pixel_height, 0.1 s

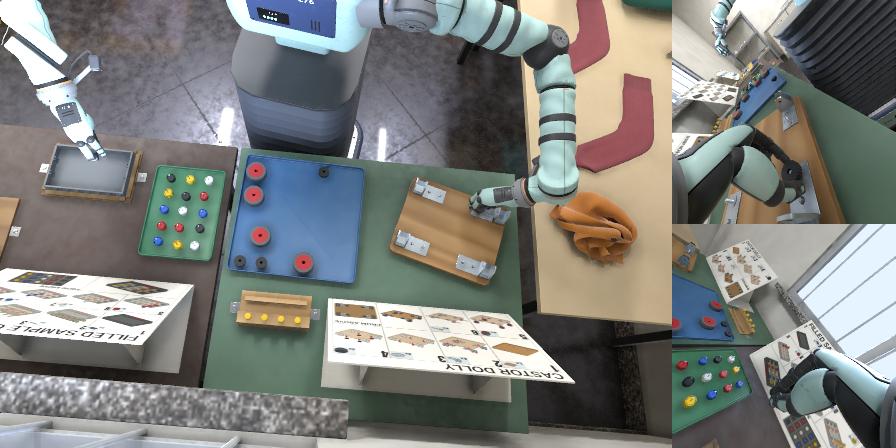R -418 846 431, 6 98 -16, 37 -17 -91, 0, tips 12 34 104, 18 42 105, 4 41 105. L 415 1026 403, 0 100 0, 100 0 2, 15, tips 13 -20 104, 13 -59 105, 5 -37 59. Base. Camera 1065, 6 94 32, 100 -6 0

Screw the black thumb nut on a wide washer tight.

R098151219500500500500t500504499i500497499m500499500 L480206040500445500501t500500500i500500500m500500502
